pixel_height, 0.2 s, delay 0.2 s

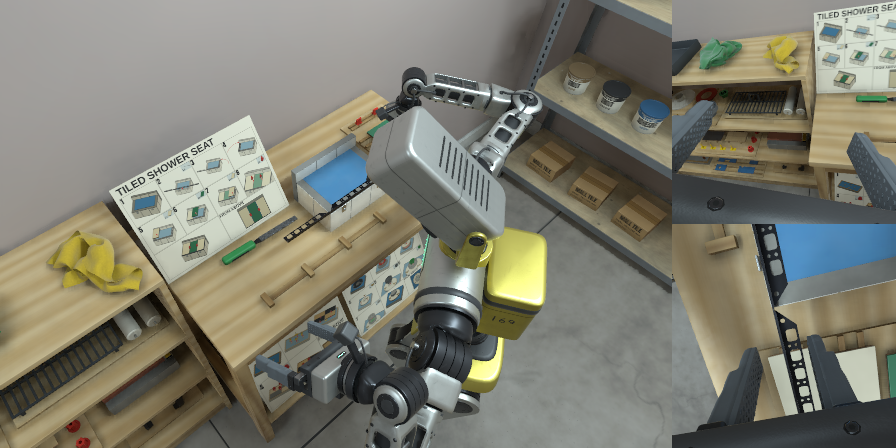R 182 1019 1037, -11 99 -9, -66 0 75, 38. L -72 766 322, -78 37 50, 62 41 67, 110. Base. Camera 1196, 0 80 60, 100 0 0

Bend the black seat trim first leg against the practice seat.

R401147156515500482488 L289344430 B500500500
